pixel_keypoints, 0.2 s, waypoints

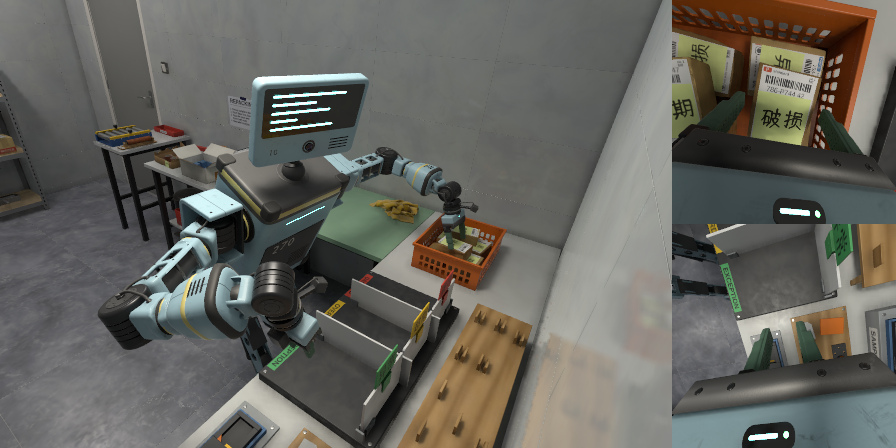R -72 255 768, 16 70 70, 81 31 -50, 34. L 490 69 1491, 22 94 26, -66 34 -67, 103. Base. Camera 885, 4 -88 -48

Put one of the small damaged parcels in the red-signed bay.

R450636500 L614491509611540511623525505 B500500500
